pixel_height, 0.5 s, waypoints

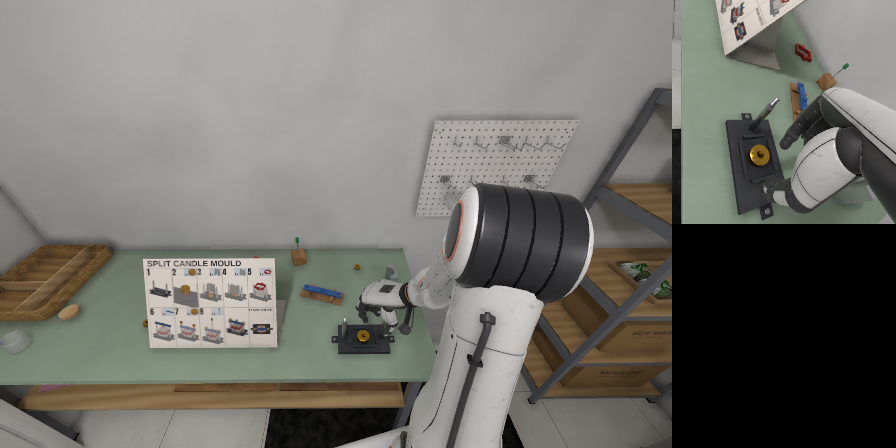R 120 757 499, 0 100 1, -78 -1 63, 32, tips 21 28 177, 22 101 178, 9 63 94, -14 57 83, -31 57 76. Base. Head -13 37. Camera 856, 0 59 81, 100 0 0

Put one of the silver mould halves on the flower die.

R395289130487560516499t500500500i500502500m500499511r500500509l501498508 B500500500
